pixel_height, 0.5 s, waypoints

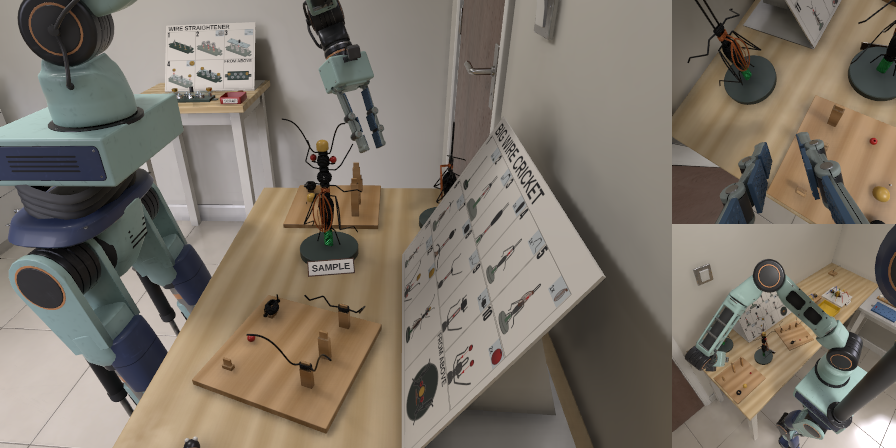R 56 342 973, 29 86 -43, -83 0 -56, 32. Base. Camera 489, -2 49 87, 100 5 0

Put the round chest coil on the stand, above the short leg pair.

R328147119497452497507 B500500500
